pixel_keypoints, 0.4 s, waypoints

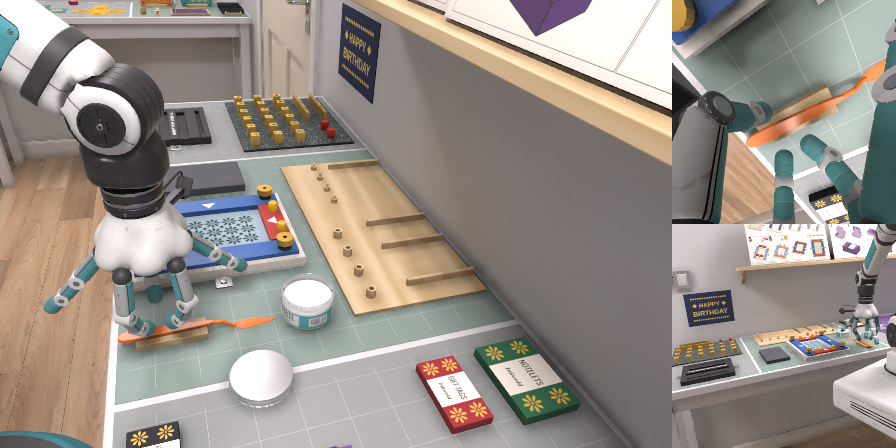R -215 104 591, -5 83 55, 40 53 -75, 36, tips 0 -30 147, 111 -36 131, 14 19 147, -14 19 147, -111 -36 131. Base. Camera 462, 6 -84 -55

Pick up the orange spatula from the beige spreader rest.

R309513499325616494326654503t500508499i502499498m497496499r503496499l498499498 B500500500
